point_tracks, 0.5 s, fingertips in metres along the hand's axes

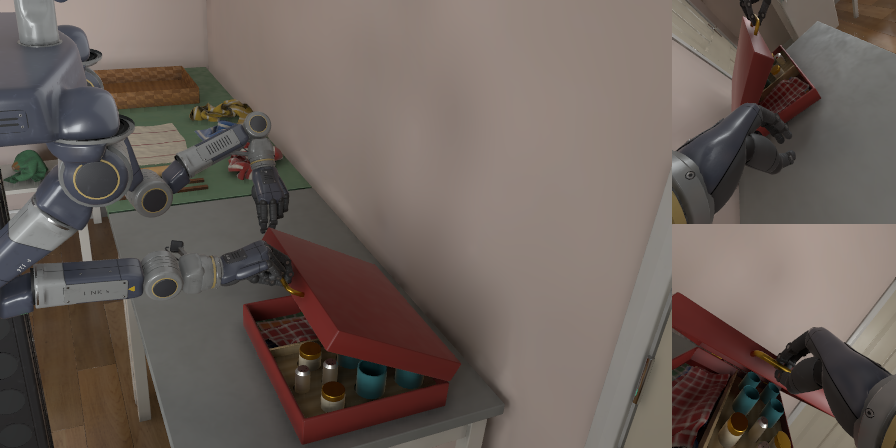R -103 104 1306, 63 51 59, 67 -74 -8, 0, tips 15 39 123, 24 52 125, 6 51 125, -10 43 56, -22 42 51. L -175 2 1653, -6 88 47, -39 -45 80, 18, tips 15 -30 124, 23 -63 125, 6 -64 125, -10 -40 66, -21 -39 60. Base. Camera 952, 5 -88 -47
0: (236.7, 246.7, 1.235)
1: (277.8, 280.7, 1.307)
2: (284.7, 273.1, 1.305)
3 thumb: (0.015, 0.039, 0.123)
4 index: (0.024, 0.052, 0.125)
5 middle: (0.006, 0.051, 0.125)
6 ring: (-0.010, 0.043, 0.056)
7 little: (-0.022, 0.042, 0.051)
10: (263.4, 178.7, 1.597)
11: (260.8, 220.2, 1.668)
12: (265.6, 227.3, 1.638)
13 thumb: (0.015, -0.030, 0.124)
14 index: (0.023, -0.063, 0.125)
15 middle: (0.006, -0.064, 0.125)
16 ring: (-0.010, -0.040, 0.066)
17 little: (-0.021, -0.039, 0.060)
base: (0.000, 0.000, 0.000)

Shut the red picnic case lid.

0: (215.0, 284.6, 1.252)
1: (261.4, 311.3, 1.323)
2: (267.4, 303.4, 1.320)
3 thumb: (0.014, 0.056, 0.116)
4 index: (0.021, 0.042, 0.121)
5 middle: (0.006, 0.045, 0.121)
6 ring: (-0.011, 0.042, 0.056)
7 little: (-0.021, 0.041, 0.052)
10: (263.0, 178.5, 1.596)
11: (260.5, 220.1, 1.667)
12: (265.3, 227.1, 1.637)
13 thumb: (0.015, -0.031, 0.125)
